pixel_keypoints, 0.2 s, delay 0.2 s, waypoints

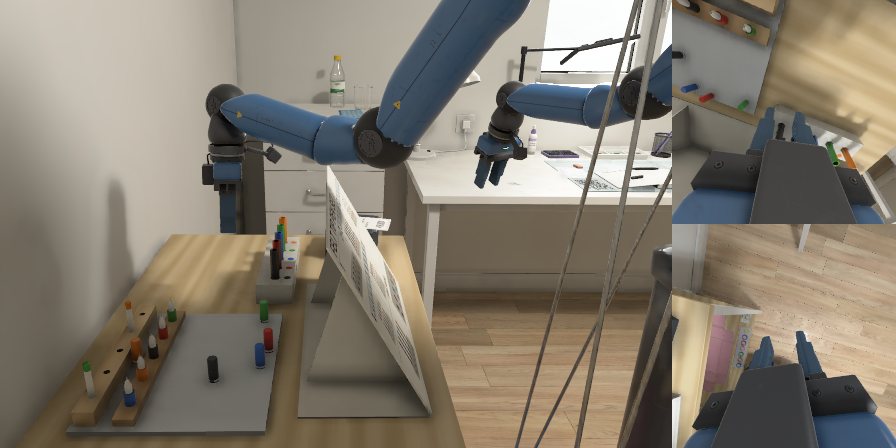R 375 -108 1405, -10 78 62, 90 -19 39, 34. L -206 0 1083, -4 97 24, -18 -24 95, 28. Base. Camera 1345, 1 -94 -35

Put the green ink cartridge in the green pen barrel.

R662371499 L353425417356520421354530417 B500500500
